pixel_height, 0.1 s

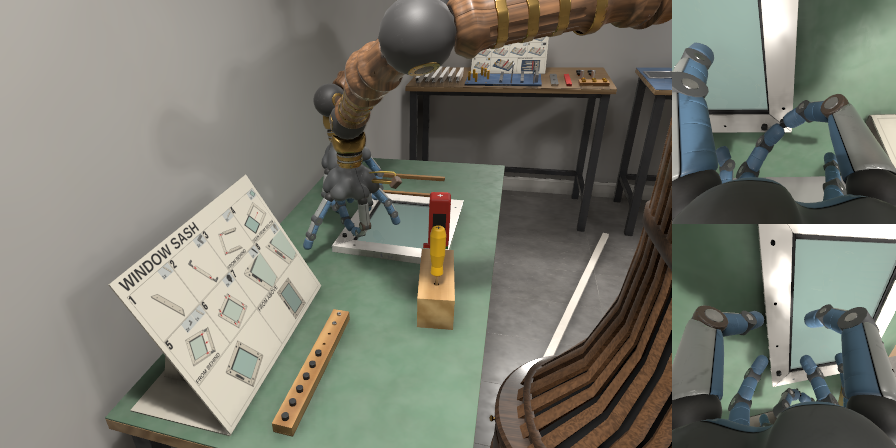R 25 584 1253, 21 97 -7, 40 -16 -90, 84, tips 0 -52 179, 52 0 179, 0 52 179, -52 0 179. L 7 597 1101, 0 100 0, 42 0 -91, 7, tips 0 13 162, 121 0 174, 0 -14 162, -121 0 175. Base. Camera 653, -3 46 89, 100 6 0

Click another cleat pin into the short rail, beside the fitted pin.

R357200069500500500499t500501500i499500500m500499500r500500500 L353231056500500500493t500498499i500500500m500504497r500500500 B500500500
